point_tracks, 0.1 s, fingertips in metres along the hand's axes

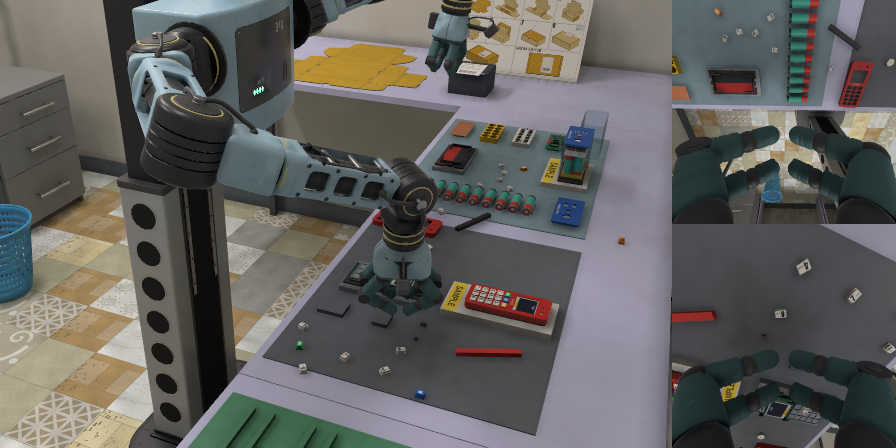R 97 131 1104, 1 81 59, -100 -3 5, 7, tips 19 -12 109, 19 12 109, -19 12 109, -19 -12 109. L 222 -308 1499, -11 85 51, -39 44 -81, 7, tips 19 12 109, 19 -12 109, -19 -12 109, -19 12 109. Base. Camera 1492, 0 -88 -48
0: (401.9, 246.4, 1.033)
1: (407.3, 308.5, 1.103)
2: (389.4, 308.0, 1.104)
3 thumb: (0.019, -0.012, 0.109)
4 index: (0.019, 0.012, 0.109)
5 middle: (-0.019, 0.012, 0.109)
6 ring: (-0.019, -0.012, 0.109)
10: (453.1, 17.7, 1.438)
11: (440.0, 77.0, 1.488)
12: (443.5, 73.4, 1.510)
13 thumb: (0.019, 0.012, 0.109)
14 index: (0.019, -0.012, 0.109)
15 middle: (-0.019, -0.012, 0.109)
16 ring: (-0.019, 0.012, 0.109)
base: (0.000, 0.000, 0.000)

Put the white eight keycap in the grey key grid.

0: (404.3, 261.3, 1.024)
1: (408.6, 322.9, 1.095)
2: (390.6, 323.2, 1.094)
10: (453.2, 17.7, 1.438)
11: (440.1, 76.9, 1.488)
12: (443.6, 73.4, 1.510)
